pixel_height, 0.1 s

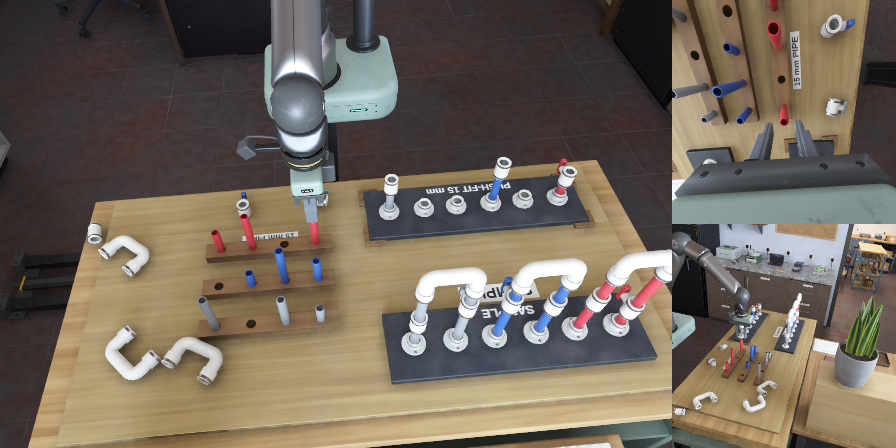R -66 666 540, 1 100 -1, -7 1 100, 30. Base. Camera 803, -3 80 60, 100 4 0

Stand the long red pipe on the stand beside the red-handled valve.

R310207133500500501500 B500500500
